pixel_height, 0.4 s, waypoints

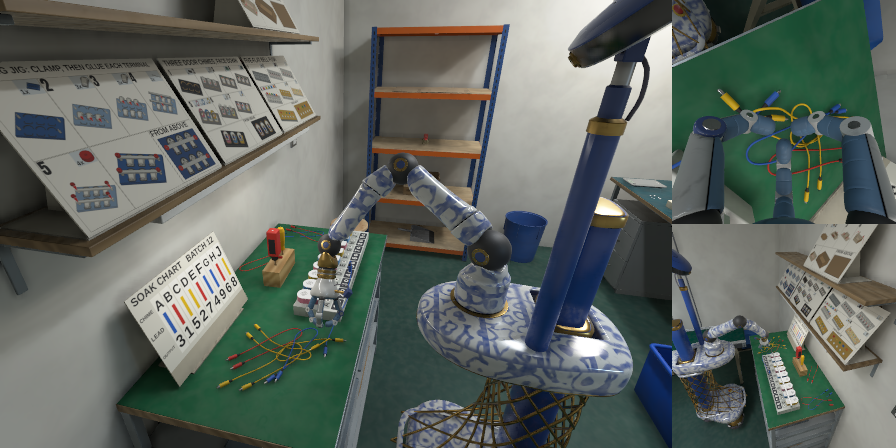R -46 760 846, -10 86 -51, -93 -26 -26, 20, tips 0 -19 132, 15 9 132, -15 9 132. Base. Camera 837, 0 43 90, 100 0 0

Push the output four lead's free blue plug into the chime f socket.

R321326077500500500501t500501500i500500500m500500500 B500500500
